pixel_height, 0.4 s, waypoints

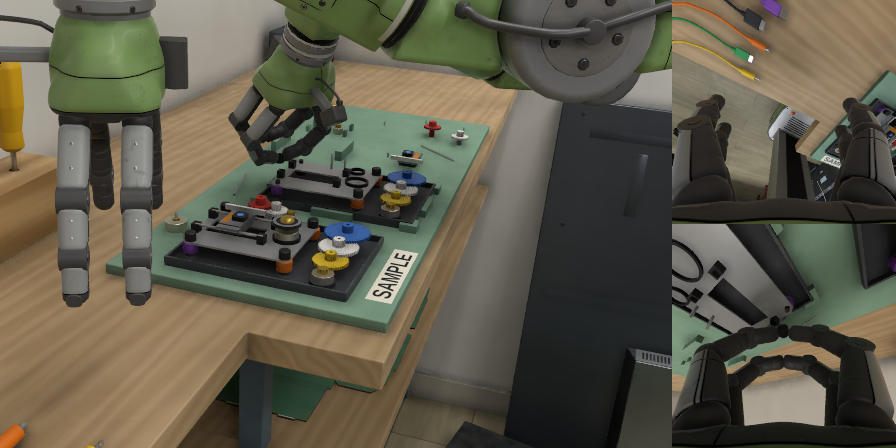R -62 311 927, -26 90 34, -79 0 -62, 8, tips 18 -12 130, 18 12 130, -18 5 131, -18 -7 130. L -136 232 498, 0 100 0, -15 0 99, 126, tips 18 74 147, 18 -74 147, -18 -74 147, -18 74 147. Base. Camera 374, 2 40 92, 100 -6 0

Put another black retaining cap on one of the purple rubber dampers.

R268163049499501500492t500501500i500497499m500497499r500502499 L118232142 B500500500
